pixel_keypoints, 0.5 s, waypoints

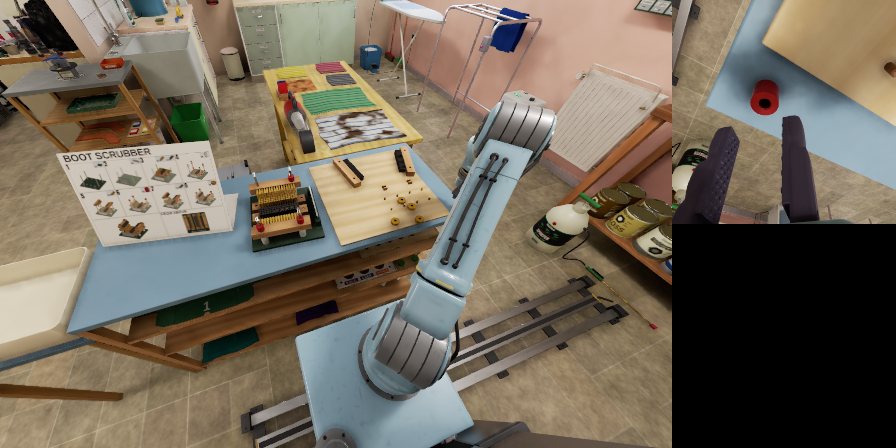R 441 -104 852, 0 62 78, -90 -35 27, 33. Base. Head -19 52. Camera 665, 0 -62 -78

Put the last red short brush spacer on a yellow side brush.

R629432542 B500500500
